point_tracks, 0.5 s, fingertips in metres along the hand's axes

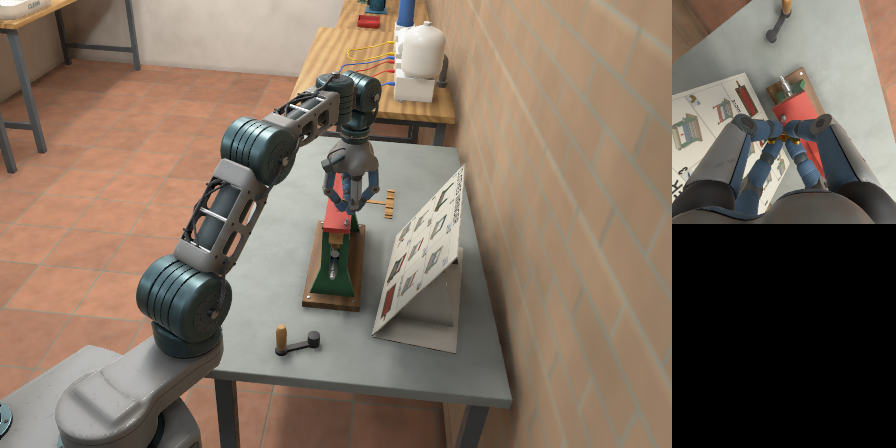R 30 -43 1261, -5 83 55, -18 -55 82, 12, tips 0 -15 157, 15 0 157, 0 16 157, -16 0 157. Base. Camera 1693, 5 -83 -55
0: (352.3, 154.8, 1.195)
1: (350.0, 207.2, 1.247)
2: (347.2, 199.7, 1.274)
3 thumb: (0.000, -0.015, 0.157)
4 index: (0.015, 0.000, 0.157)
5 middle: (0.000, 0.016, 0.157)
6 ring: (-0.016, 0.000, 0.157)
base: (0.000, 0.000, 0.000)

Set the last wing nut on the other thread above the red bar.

0: (351.0, 160.1, 1.195)
1: (348.1, 210.8, 1.252)
2: (346.3, 206.1, 1.269)
3 thumb: (0.000, -0.003, 0.150)
4 index: (-0.006, 0.002, 0.145)
5 middle: (-0.001, -0.007, 0.143)
6 ring: (0.006, 0.002, 0.144)
